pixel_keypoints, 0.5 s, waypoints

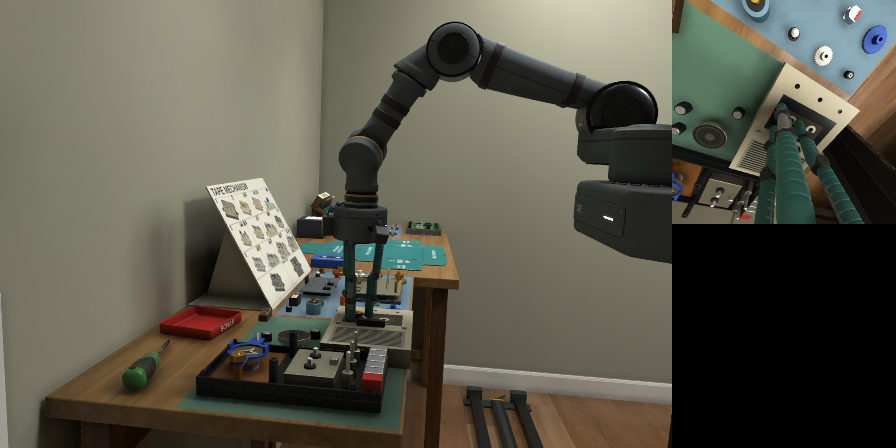R 39 164 1062, -4 99 13, 44 -10 89, 32. Base. Camera 350, 3 -99 -13

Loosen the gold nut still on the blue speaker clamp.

R502507446488608453510603441 B500500500
